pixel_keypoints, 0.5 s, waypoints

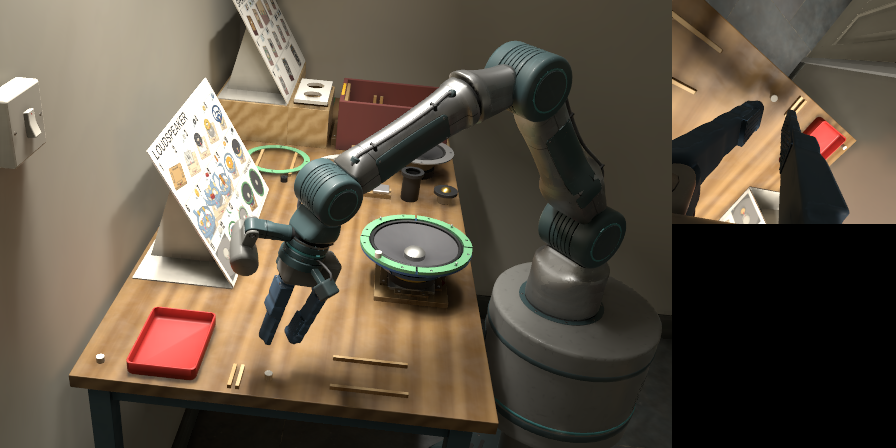R -100 167 1080, -36 86 37, -87 -16 -46, 27. Base. Camera 762, 8 -87 -49

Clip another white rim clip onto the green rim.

R455601514443697513415693513
